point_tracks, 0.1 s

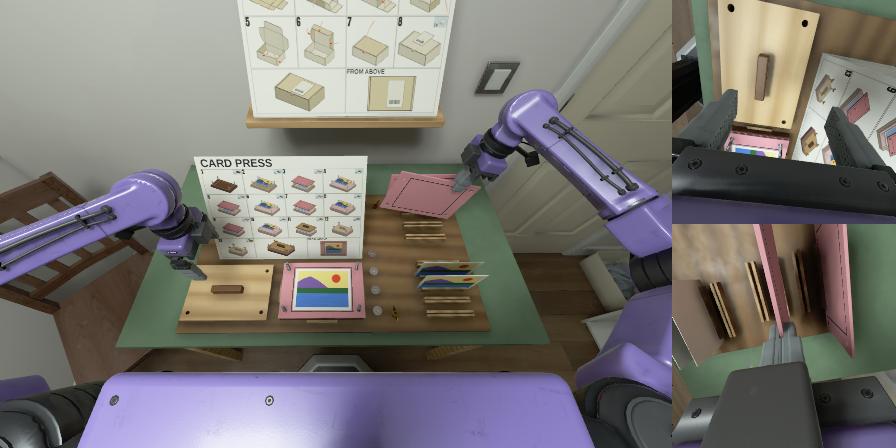R 315 -99 655, -22 52 82, 4 -84 55, 3. L -299 70 581, 0 54 84, 0 -84 54, 94. Base. Head 0 57. Camera 703, 0 -54 -84
0: (491.1, 148.9, 0.556)
1: (458.2, 187.9, 0.649)
2: (456.2, 181.1, 0.661)
10: (176.7, 225.5, 0.480)
11: (210.9, 232.1, 0.612)
12: (196.8, 277.4, 0.550)
base: (0.000, 0.000, 0.000)
head: (0.001, 1.000)

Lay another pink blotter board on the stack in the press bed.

0: (509.1, 169.1, 0.533)
1: (459.4, 201.8, 0.613)
2: (458.0, 195.7, 0.625)
10: (176.8, 225.6, 0.480)
11: (211.0, 232.2, 0.611)
12: (196.9, 277.5, 0.550)
